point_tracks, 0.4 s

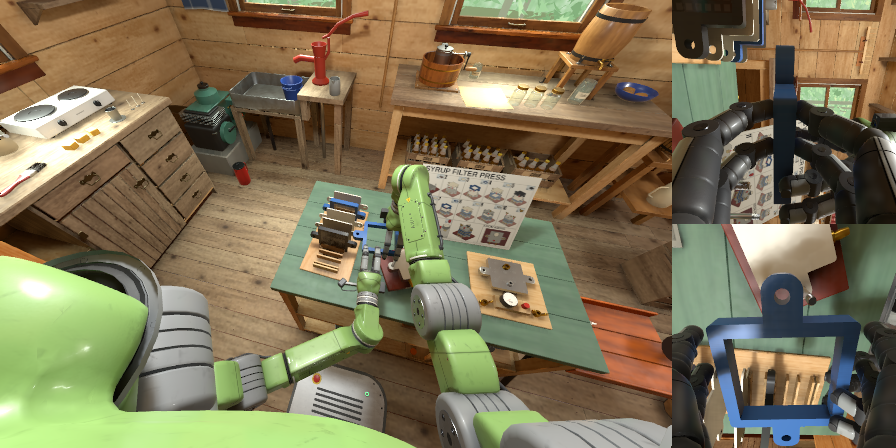R 185 47 774, -1 61 79, -15 78 -61, 126, tips 18 -74 147, 18 74 147, -18 73 147, -18 -73 147. L 114 89 754, 16 -79 60, 0 -60 -80, 11, tips 18 14 145, 18 -13 145, -18 -13 145, -18 14 146. Base. Camera 835, 0 -60 -80
0: (397.7, 213.9, 0.680)
1: (389.9, 220.1, 0.819)
2: (389.5, 255.6, 0.730)
3: (0.018, -0.074, 0.147)
4: (0.018, 0.074, 0.147)
5: (-0.018, 0.073, 0.147)
6: (-0.018, -0.073, 0.147)
10: (367.2, 284.9, 0.683)
11: (370.4, 247.8, 0.742)
12: (369.3, 252.6, 0.766)
13: (0.018, 0.014, 0.145)
14: (0.018, -0.013, 0.145)
15: (-0.018, -0.013, 0.145)
16: (-0.018, 0.014, 0.146)
base: (0.000, 0.000, 0.000)

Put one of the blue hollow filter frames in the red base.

0: (397.6, 213.9, 0.680)
1: (389.9, 222.7, 0.812)
2: (389.5, 252.5, 0.737)
3: (0.018, -0.062, 0.149)
4: (0.018, 0.057, 0.149)
5: (-0.018, 0.059, 0.150)
6: (-0.018, -0.057, 0.149)
10: (367.3, 284.9, 0.683)
11: (370.3, 248.6, 0.746)
12: (369.5, 251.7, 0.762)
13: (0.018, -0.018, 0.124)
14: (0.018, 0.032, 0.111)
15: (-0.018, 0.032, 0.112)
16: (-0.018, -0.032, 0.112)
